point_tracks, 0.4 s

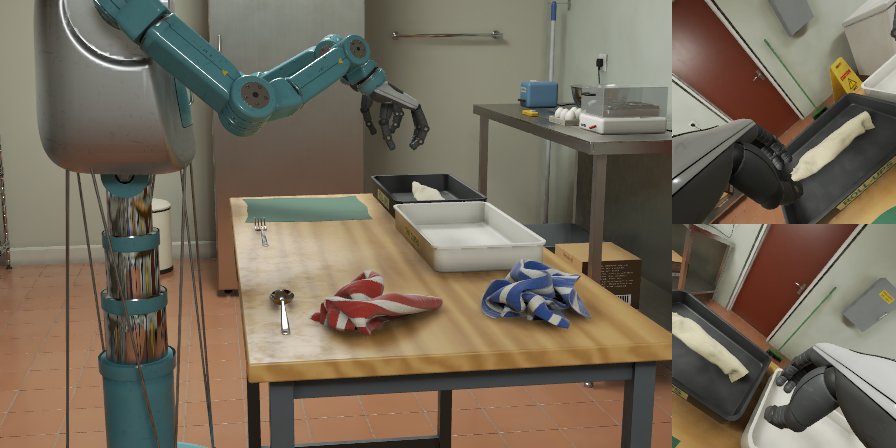R 142 -172 2035, 6 96 27, 100 -8 5, 30, tips 15 24 125, 21 69 125, 4 70 125. L 112 -230 2292, 10 98 15, -99 11 -8, 29, tips 15 -25 124, 21 -69 126, 4 -69 125. Base. Camera 437, -1 -98 -21
0: (399.2, 85.8, 2.002)
1: (389.9, 143.0, 2.034)
2: (413.3, 141.3, 2.036)
3: (0.015, 0.024, 0.125)
4: (0.021, 0.069, 0.125)
5: (0.004, 0.070, 0.125)
10: (377.1, 76.9, 2.275)
11: (371.5, 128.4, 2.290)
12: (391.8, 126.2, 2.294)
13: (0.015, -0.025, 0.124)
14: (0.021, -0.069, 0.126)
15: (0.004, -0.069, 0.125)
base: (0.000, 0.000, 0.000)

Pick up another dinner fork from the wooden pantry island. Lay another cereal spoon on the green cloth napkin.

0: (398.8, 85.6, 2.001)
1: (389.5, 142.9, 2.032)
2: (413.1, 141.1, 2.034)
3: (0.015, 0.024, 0.124)
5: (0.004, 0.070, 0.126)
10: (376.9, 76.7, 2.273)
11: (371.3, 128.2, 2.289)
12: (391.7, 126.0, 2.293)
13: (0.015, -0.024, 0.124)
base: (-0.025, -0.094, 0.002)
